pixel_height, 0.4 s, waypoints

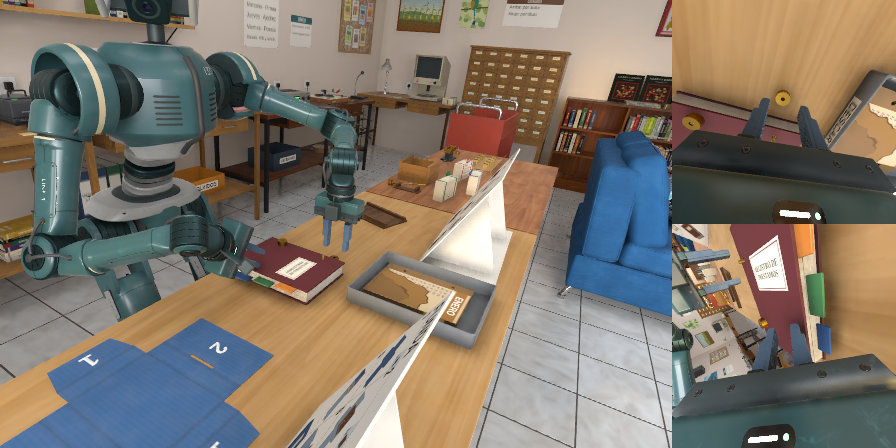R -143 435 791, 43 56 71, -28 83 -48, 19. L 35 441 899, 0 100 0, 90 0 -44, 40. Base. Camera 493, 3 40 92, 100 -8 0

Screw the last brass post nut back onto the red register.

R255258054499500501501 L334247040500492500498
